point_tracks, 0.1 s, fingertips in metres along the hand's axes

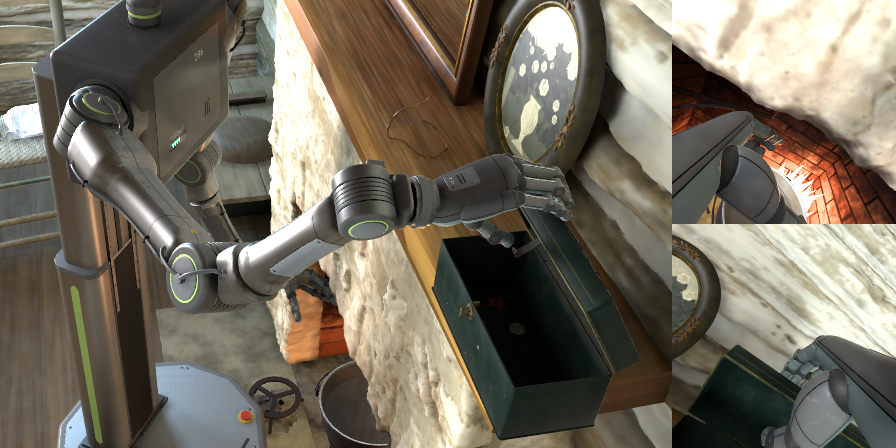R 257 -9 1238, 67 46 58, 70 -63 -32, 65, tips 18 14 148, 25 97 149, 5 97 149, -15 98 145, -33 100 130. L -48 219 2467, 55 77 -31, -78 35 -51, 114, tips 18 13 147, 25 -124 148, 5 -124 149, -15 -125 145, -33 -123 122. Camera 2388, 7 -77 -63
0: (475.1, 171.8, 1.169)
1: (503.7, 236.5, 1.252)
2: (553.1, 195.6, 1.225)
3 thumb: (0.018, 0.014, 0.148)
4 index: (0.025, 0.097, 0.149)
5 middle: (0.005, 0.097, 0.149)
6 ring: (-0.015, 0.098, 0.145)
7 little: (-0.033, 0.100, 0.130)
10: (292.5, 269.7, 2.504)
11: (296.4, 315.6, 2.432)
12: (336.6, 295.5, 2.501)
13 thumb: (0.018, 0.013, 0.147)
14 index: (0.025, -0.124, 0.148)
15 middle: (0.005, -0.124, 0.149)
16 ring: (-0.015, -0.125, 0.145)
17 little: (-0.033, -0.123, 0.122)

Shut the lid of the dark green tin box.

0: (452.8, 185.2, 1.175)
1: (484.3, 247.4, 1.258)
2: (532.1, 206.4, 1.230)
10: (292.5, 269.8, 2.504)
11: (296.4, 315.6, 2.432)
12: (336.6, 295.5, 2.501)
